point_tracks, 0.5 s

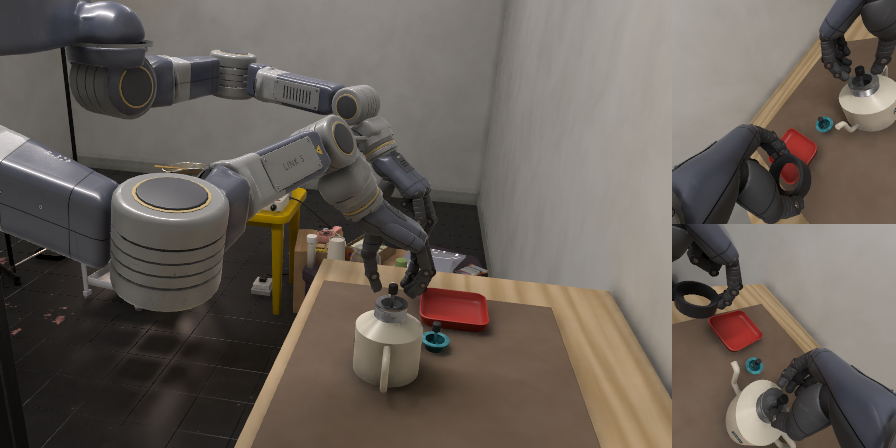R 82 85 858, -5 92 40, 98 -2 18, 29, tips 15 25 124, 21 68 125, 3 69 125, -13 69 122, -28 71 109. L 114 14 1042, -5 93 36, -85 -23 48, 50, tips 15 -12 125, 23 -76 125, 6 -77 125, -10 -43 56, -22 -42 51. Base. Camera 1388, 5 -93 -36
0: (398.8, 204.9, 0.810)
1: (374.7, 282.2, 0.853)
2: (407.4, 280.8, 0.862)
3: (0.015, 0.025, 0.124)
4: (0.021, 0.068, 0.125)
5: (0.003, 0.069, 0.125)
6: (-0.013, 0.069, 0.122)
7: (-0.028, 0.071, 0.109)
10: (405.6, 165.2, 0.999)
11: (381.9, 226.4, 1.059)
12: (417.5, 235.7, 1.025)
13: (0.015, -0.012, 0.125)
14: (0.023, -0.076, 0.125)
15: (0.006, -0.077, 0.125)
16: (-0.010, -0.043, 0.056)
17: (-0.022, -0.042, 0.051)
base: (0.000, 0.000, 0.000)

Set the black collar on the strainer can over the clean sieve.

0: (402.9, 260.2, 0.721)
1: (349.8, 304.8, 0.817)
2: (432.7, 303.9, 0.823)
3: (0.015, -0.011, 0.124)
4: (0.021, 0.102, 0.125)
5: (0.004, 0.104, 0.125)
6: (-0.013, 0.103, 0.121)
7: (-0.028, 0.102, 0.104)
10: (405.6, 159.5, 0.942)
11: (382.6, 228.8, 0.984)
12: (415.3, 229.9, 0.986)
13: (0.016, -0.039, 0.120)
14: (0.022, -0.064, 0.123)
15: (0.006, -0.064, 0.122)
16: (-0.011, -0.043, 0.056)
17: (-0.021, -0.042, 0.051)
